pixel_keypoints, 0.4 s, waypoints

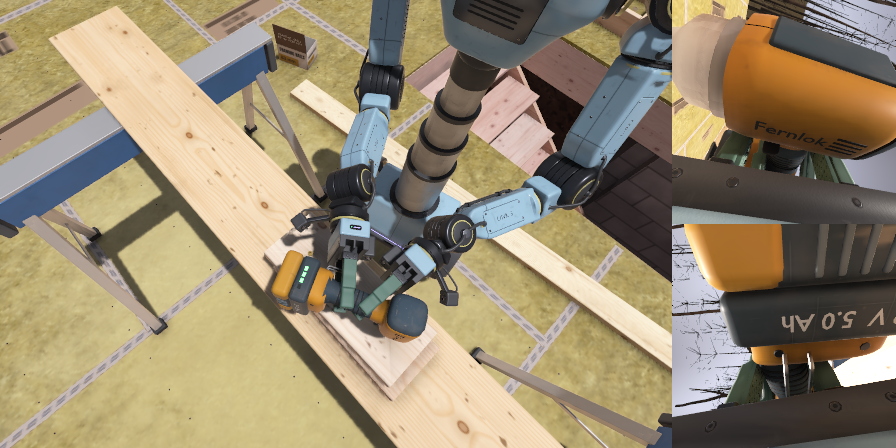R 12 124 550, -7 92 -38, -20 36 91, 40. L 45 136 559, -76 57 -32, 11 -38 -92, 53. Camera 1586, 2 -40 -92

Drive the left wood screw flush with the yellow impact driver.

R512514511509617548505620482 L576564535529627553523634535
